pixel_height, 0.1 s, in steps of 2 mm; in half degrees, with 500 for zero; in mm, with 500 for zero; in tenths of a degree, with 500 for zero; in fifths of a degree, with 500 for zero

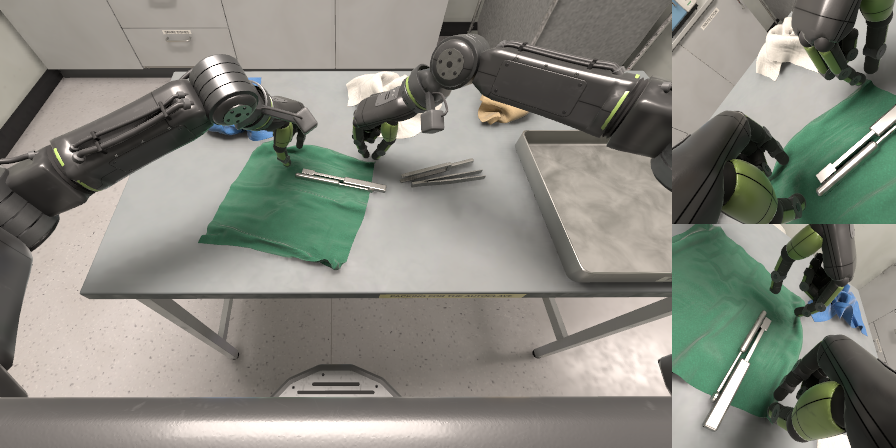R 67 459 446, 0 100 1, -96 -1 28, 0, tips 15 38 124, 16 56 125, 6 44 75, -10 40 66, -21 39 59. L -81 450 441, 0 100 0, -41 0 -91, 20, tips 15 -22 124, 15 -71 125, 7 -43 74, -10 -40 66, -21 -39 60. Base. Head 0 58. Camera 1327, 0 85 53, 100 0 0

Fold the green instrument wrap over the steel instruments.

R370154433500499501500t500500500i500501500m500500500r500500500l500500500 L300157435500488499499t500500500i500500500m500500500r500500500l501500500 B500500500
